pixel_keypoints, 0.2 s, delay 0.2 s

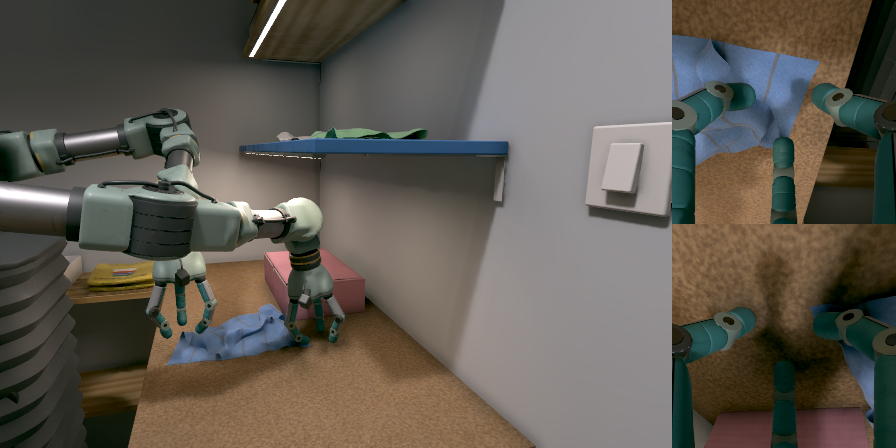R -34 222 854, 16 95 26, -84 -1 54, 46, tips 0 -32 147, 24 18 146, -27 16 147. L -284 187 780, -1 99 17, -60 13 -79, 47, tips 0 31 147, 27 -16 147, -27 -16 147. Base. Camera 385, 1 -99 -17

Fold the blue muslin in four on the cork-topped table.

R475588473501675471471666476t500500500i509498503m500500500 L344555500330658497364639503t500500500i500500500m500500500 B500500500
